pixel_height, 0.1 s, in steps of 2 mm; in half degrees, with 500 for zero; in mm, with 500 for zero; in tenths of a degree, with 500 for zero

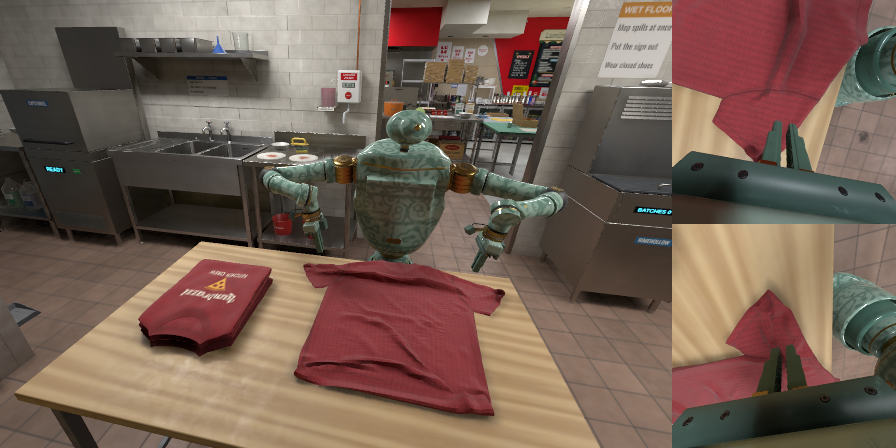R -49 573 977, 22 97 -5, 19 1 98, 8. L 487 574 867, -20 98 4, 20 0 98, 8. Base. Camera 1467, 1 43 90, 100 -2 0

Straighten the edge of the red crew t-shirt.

R332250442502500509501 L459265442498500492501 B500500500
